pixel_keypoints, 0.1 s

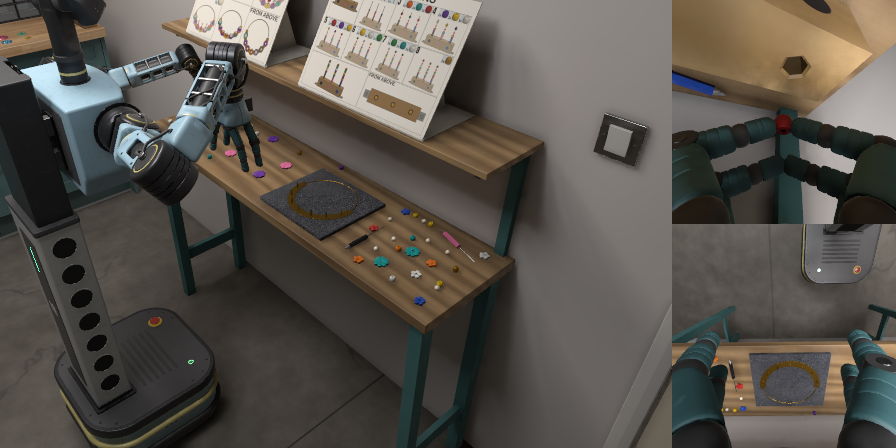R -231 -164 1314, -1 81 58, -67 -44 60, 112, tips 19 -66 131, 19 66 131, -19 66 131, -19 -66 131. L -439 -481 2108, 25 34 91, -90 -26 35, 9, tips 19 12 109, 19 -13 109, -19 -6 108, -19 7 108. Base. Camera 1706, 1 -81 -58

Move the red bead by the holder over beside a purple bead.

R394320500416409500384377500m500500500r500500500 L351275481367305480370307481t500497498i500505497m500504497r500496498 B500500500
